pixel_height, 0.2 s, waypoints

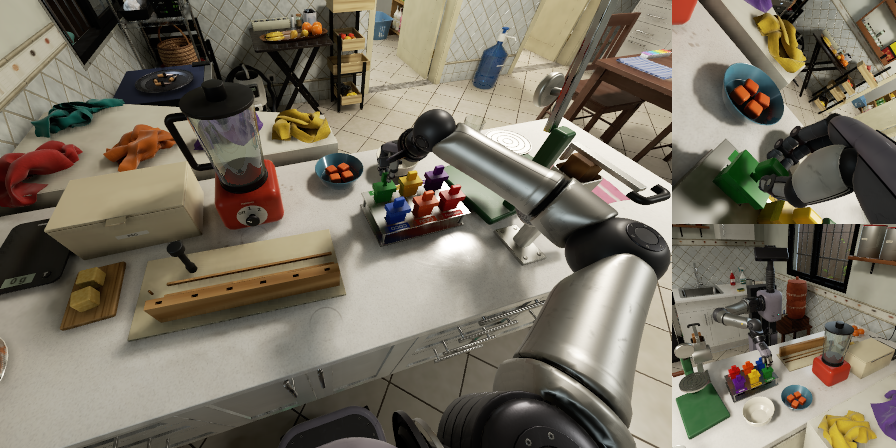R 123 427 508, -3 100 1, -28 -2 96, 12, tips 12 27 105, 20 51 105, 4 51 105, -8 36 47. Base. Head -16 50. Camera 564, 0 77 64, 100 0 0

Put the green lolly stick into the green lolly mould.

R387160192500498500516t501488500i500511500m500512500r500499504 B500500500
